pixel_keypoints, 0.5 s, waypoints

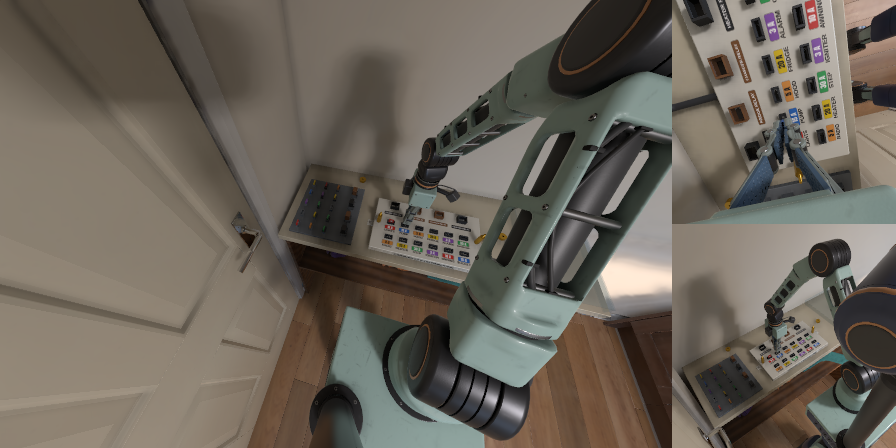R 245 -19 763, 0 54 84, -26 81 -52, 3. Base. Camera 702, 0 -54 -84

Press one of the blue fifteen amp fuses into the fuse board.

R580460516570491510569495517 B500500500
